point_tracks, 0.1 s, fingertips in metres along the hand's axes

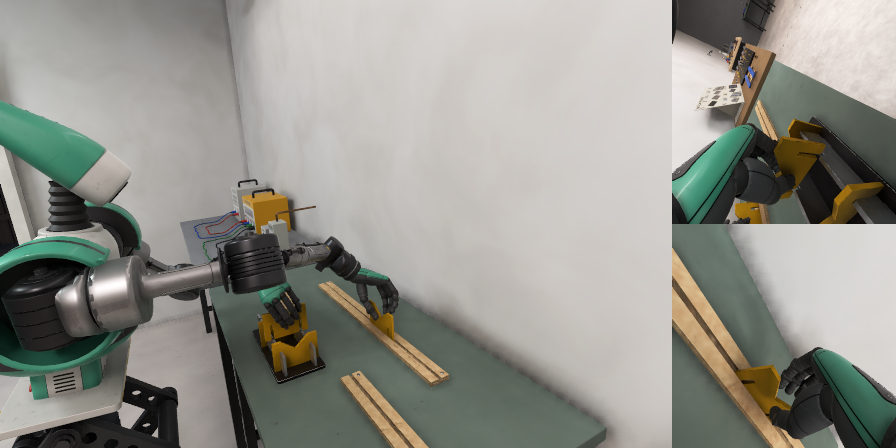R 120 237 992, 30 95 -10, 82 -21 53, 24, tips 15 28 124, 21 66 125, 4 66 125, -12 66 121, -28 68 109. L -125 244 922, 45 83 33, -30 -21 93, 1, tips 15 -39 124, 20 -55 125, 4 -54 125, -13 -52 122, -27 -51 109. Base. Camera 548, -8 -97 -25
0: (365.6, 268.5, 1.004)
1: (373.3, 314.1, 0.980)
2: (385.7, 308.7, 1.003)
3 thumb: (0.015, 0.028, 0.124)
4 index: (0.021, 0.066, 0.125)
5 middle: (0.004, 0.066, 0.125)
6 ring: (-0.012, 0.066, 0.121)
7 little: (-0.028, 0.068, 0.109)
10: (260.2, 283.3, 0.883)
11: (284.1, 318.8, 0.932)
12: (285.5, 322.6, 0.913)
13 thumb: (0.015, -0.039, 0.124)
14 index: (0.020, -0.055, 0.125)
15 middle: (0.004, -0.054, 0.125)
16 ring: (-0.013, -0.052, 0.122)
17 little: (-0.027, -0.051, 0.109)
base: (0.000, 0.000, 0.000)

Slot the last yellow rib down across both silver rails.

0: (365.9, 273.8, 1.008)
1: (375.0, 318.7, 0.987)
2: (384.8, 314.3, 1.005)
3 thumb: (0.015, 0.033, 0.124)
4 index: (0.021, 0.062, 0.125)
5 middle: (0.004, 0.063, 0.125)
6 ring: (-0.012, 0.063, 0.121)
7 little: (-0.028, 0.064, 0.109)
10: (260.5, 287.3, 0.885)
11: (284.3, 322.6, 0.934)
12: (285.7, 326.4, 0.915)
13 thumb: (0.015, -0.058, 0.116)
14 index: (0.020, -0.042, 0.120)
15 middle: (0.005, -0.050, 0.123)
16 ring: (-0.013, -0.051, 0.121)
